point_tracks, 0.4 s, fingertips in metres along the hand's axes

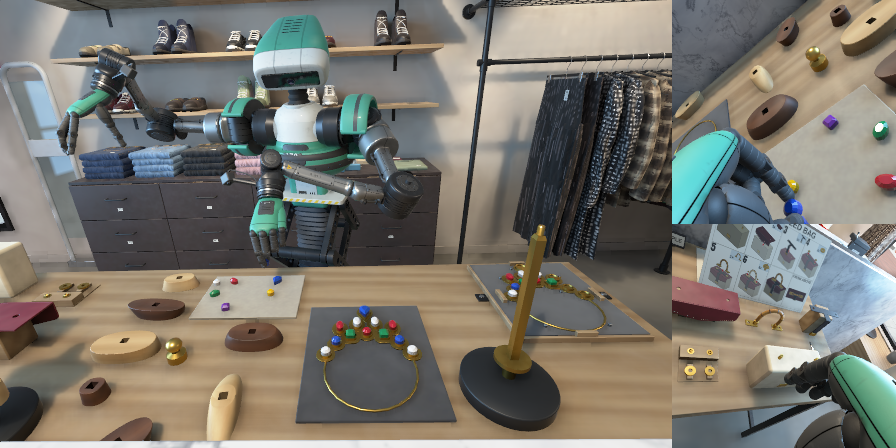R -610 -199 831, 3 92 38, -61 32 -72, 96, tips 15 -12 123, 21 106 124, 4 106 125, -13 107 122, -28 104 102. L -162 80 745, 3 93 38, -1 -38 93, 3, tips 15 -34 124, 16 -60 126, 6 -45 65, -10 -41 58, -22 -41 52. Base. Camera 421, -3 -92 -38
0: (80.5, 94.5, 0.785)
1: (120.8, 141.8, 0.873)
2: (68.8, 148.5, 0.789)
3 thumb: (0.015, -0.012, 0.123)
4 index: (0.021, 0.106, 0.124)
5 middle: (0.004, 0.106, 0.125)
6 ring: (-0.013, 0.107, 0.122)
7 little: (-0.028, 0.104, 0.102)
10: (258.0, 208.6, 0.699)
11: (265.2, 255.6, 0.756)
12: (263.2, 260.5, 0.734)
13 thumb: (0.015, -0.034, 0.124)
14 index: (0.016, -0.060, 0.126)
15 middle: (0.006, -0.045, 0.065)
16 ring: (-0.010, -0.041, 0.058)
17 little: (-0.022, -0.041, 0.052)
base: (0.000, 0.000, 0.000)

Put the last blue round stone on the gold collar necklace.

0: (80.7, 94.4, 0.785)
1: (120.9, 141.7, 0.873)
2: (68.9, 148.4, 0.789)
10: (299.5, 212.4, 0.670)
11: (303.6, 261.4, 0.724)
12: (303.0, 265.9, 0.706)
13 thumb: (0.016, -0.042, 0.122)
14 index: (0.017, -0.052, 0.124)
16 ring: (-0.011, -0.042, 0.057)
17 little: (-0.021, -0.041, 0.052)
